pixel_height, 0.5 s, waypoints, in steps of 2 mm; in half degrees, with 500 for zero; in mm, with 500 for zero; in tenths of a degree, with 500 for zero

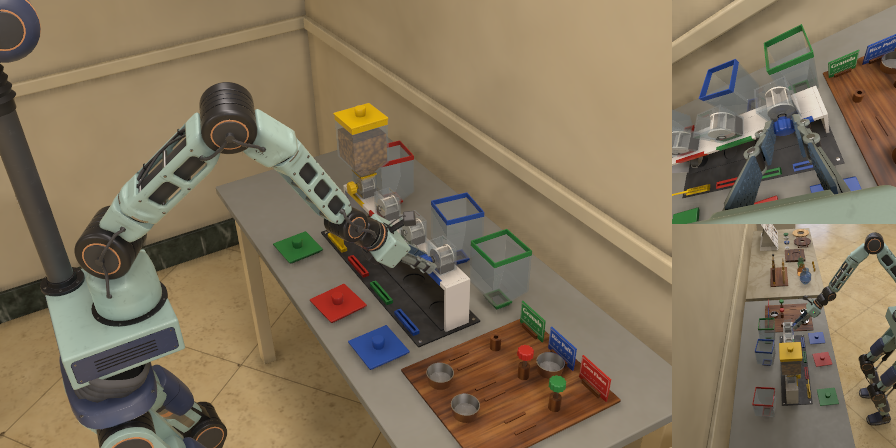R 118 1017 1315, 57 70 42, 43 18 -89, 29. Base. Camera 1945, -4 57 82, 100 8 0

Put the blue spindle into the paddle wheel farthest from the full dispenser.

R421258464476500488490 B500500500
